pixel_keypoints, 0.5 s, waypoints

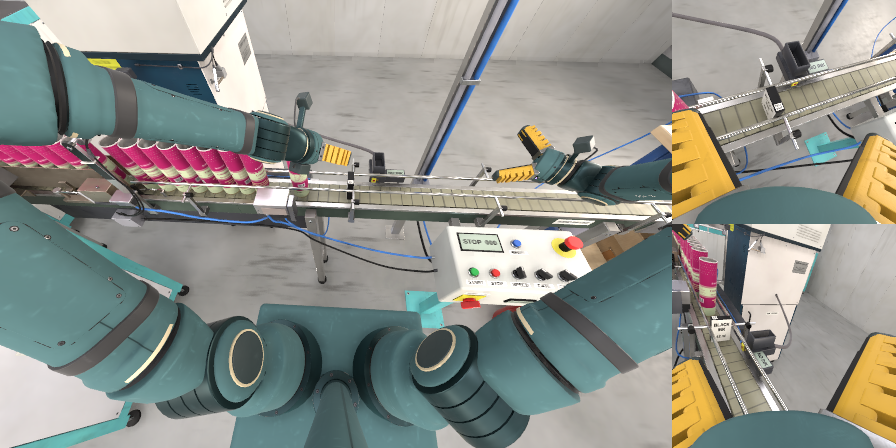R 420 -176 550, -79 -48 37, 53 -85 2, 87. L -25 -178 547, 47 -17 87, 84 39 -38, 87. Camera 658, 0 -51 -86

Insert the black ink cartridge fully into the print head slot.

R725421500 L502400660530403668490396623
